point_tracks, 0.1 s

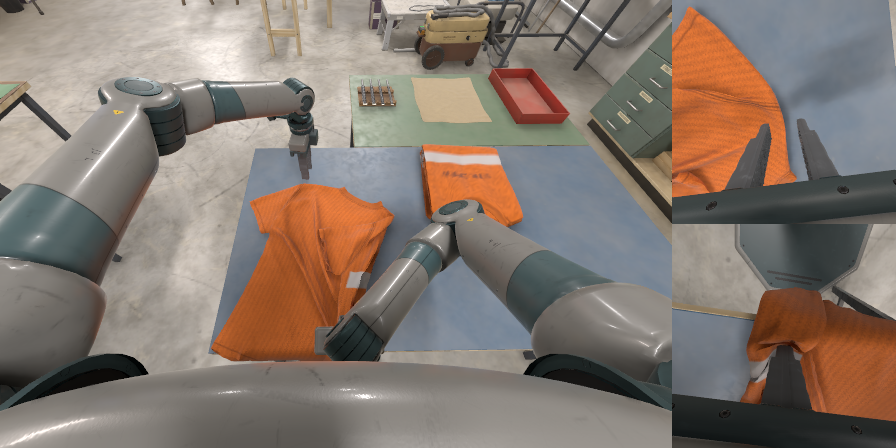R 24 274 627, 0 35 94, -100 1 -1, 0. L -98 -179 855, 0 54 84, 13 -84 53, 37. Base. Head 0 57. Camera 1500, 0 -54 -84
0: (347.2, 337.9, 0.515)
1: (348.9, 334.1, 0.628)
2: (340.7, 334.2, 0.627)
10: (301.9, 140.8, 0.754)
11: (307.4, 163.7, 0.870)
12: (304.2, 175.9, 0.840)
base: (0.000, 0.000, 0.000)
head: (0.000, 0.999)

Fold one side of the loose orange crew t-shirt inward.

0: (347.2, 337.8, 0.515)
1: (349.0, 334.1, 0.628)
2: (340.7, 334.2, 0.627)
10: (301.7, 147.2, 0.768)
11: (307.1, 168.8, 0.884)
12: (303.9, 181.1, 0.854)
